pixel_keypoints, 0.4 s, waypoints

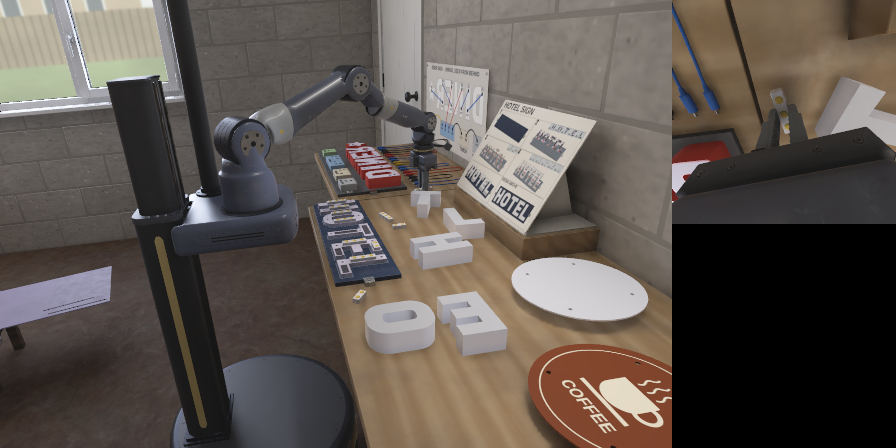R 305 -131 1573, 7 92 38, 29 34 -89, 15. Base. Camera 540, -7 -92 -38

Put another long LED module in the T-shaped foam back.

R571382459570433458571436463
